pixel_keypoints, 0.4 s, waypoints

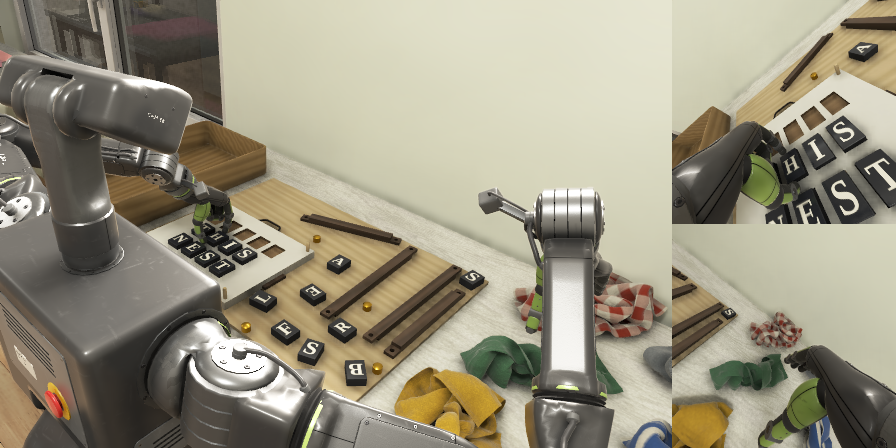R 305 116 808, -5 85 52, 66 -36 66, 96, tips 15 -12 123, 21 106 124, 4 106 125, -13 107 122, -28 104 102. L -267 21 1246, -4 86 51, -65 36 -66, 28, tips 15 -17 124, 15 -76 125, 6 -45 63, -10 -43 56, -22 -42 51. Base. Camera 724, 5 -85 -52

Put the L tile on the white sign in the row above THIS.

R734514500694648500727593500 L375437497369517496388502499t500501500i500498500m500501510r500502504l500501503 B500500500
